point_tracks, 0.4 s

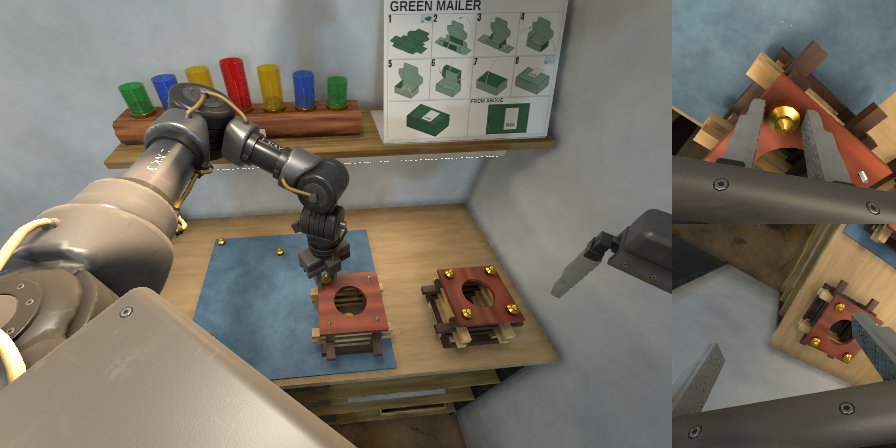R 319 105 306, 0 70 72, -73 -49 47, 110. L -25 137 692, 0 70 72, 83 -40 38, 33. Base. Head 32 46. Camera 761, 0 -70 -72
0: (735.2, 250.4, 0.219)
1: (702.0, 360.4, 0.275)
2: (557.1, 283.1, 0.336)
10: (323.4, 247.3, 0.605)
11: (333.8, 272.5, 0.702)
12: (316.0, 282.5, 0.681)
base: (0.000, 0.000, 0.000)
head: (0.555, 0.800)

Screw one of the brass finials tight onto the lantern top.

0: (735.8, 250.3, 0.219)
1: (702.4, 360.3, 0.275)
2: (557.4, 283.0, 0.336)
10: (323.5, 247.2, 0.605)
11: (325.9, 268.8, 0.709)
12: (324.1, 286.8, 0.673)
